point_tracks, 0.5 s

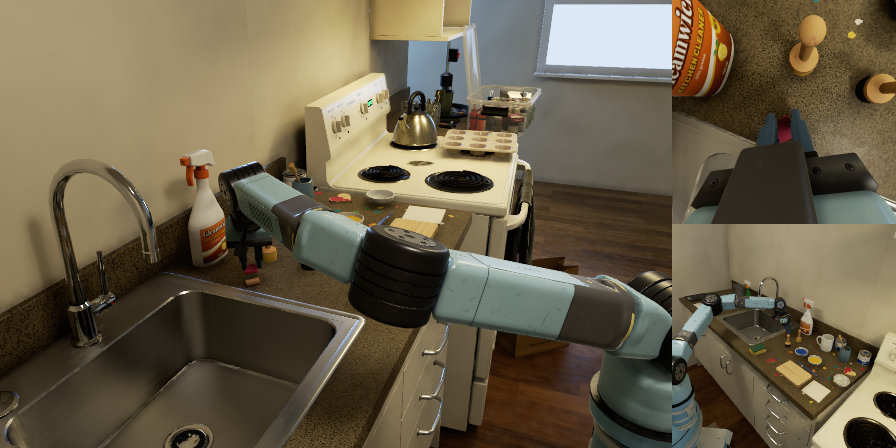R -189 83 1212, -5 70 71, 99 -7 14, 22. Camera 1507, -1 -92 -40
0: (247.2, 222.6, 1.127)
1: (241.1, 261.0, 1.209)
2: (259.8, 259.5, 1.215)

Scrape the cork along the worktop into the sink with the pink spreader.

0: (247.4, 230.8, 1.134)
1: (246.5, 268.0, 1.218)
2: (255.4, 267.3, 1.220)
